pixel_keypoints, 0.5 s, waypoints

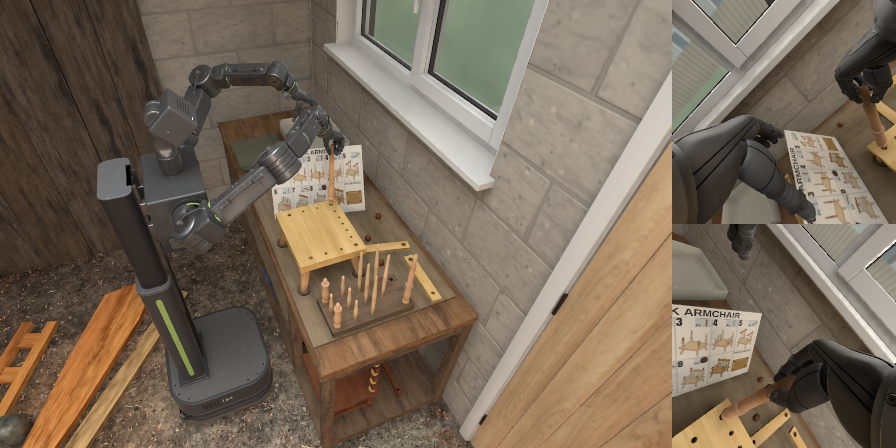R -15 -271 1497, -2 74 68, 73 -45 51, 7, tips 12 28 105, 18 50 106, 3 47 105, -10 42 103, -24 44 92. L -114 -409 1541, -2 73 68, -92 25 -30, 81, tips 13 10 103, 18 -89 104, 3 -90 105, -11 -90 102, -24 -88 86. Base. Camera 1243, 2 -73 -68

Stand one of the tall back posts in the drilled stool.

R495351502493394505497392501t501505498i500496499m500499500r500500500l500501500 L468295500457343500482337500 B500500500
